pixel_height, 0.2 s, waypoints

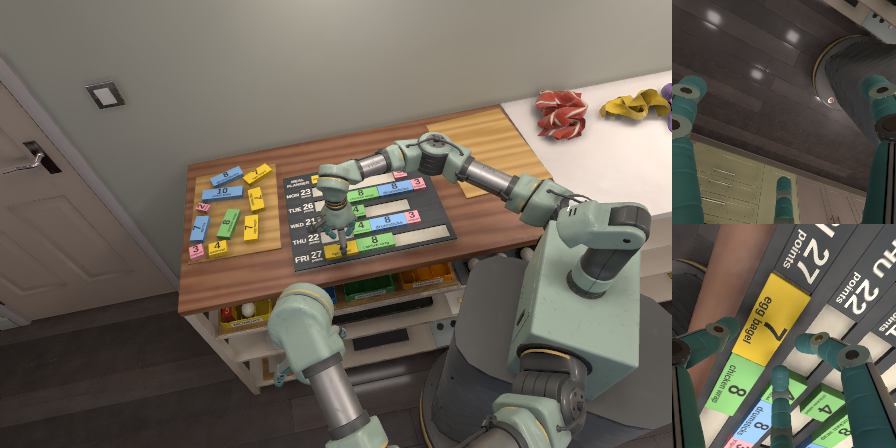R -87 983 712, -2 100 -2, -19 1 98, 50, tips 0 -53 147, 17 11 148, -24 9 147. L -98 753 242, 0 100 0, 40 0 92, 142, tips 0 82 147, 71 -41 147, -71 -41 147. Base. Camera 1041, -8 79 61, 99 10 0

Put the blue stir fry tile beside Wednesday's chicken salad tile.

R364212102500500500498t500499499i501500500m506501500 L323373288500500500500 B500500500
